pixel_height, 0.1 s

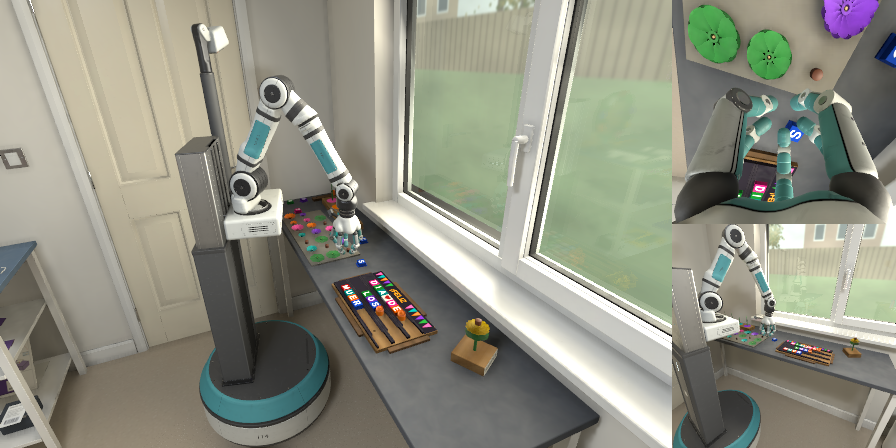R 3 714 1306, -4 99 10, 97 7 -25, 35, tips 0 -26 146, 25 -8 147, 15 20 146, -15 21 147, -24 -8 147. Base. Camera 776, -2 42 91, 100 6 0

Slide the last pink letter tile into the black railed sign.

R344239063499500499499t500500500i500500499m500500500r500500499l500500500 B500500500
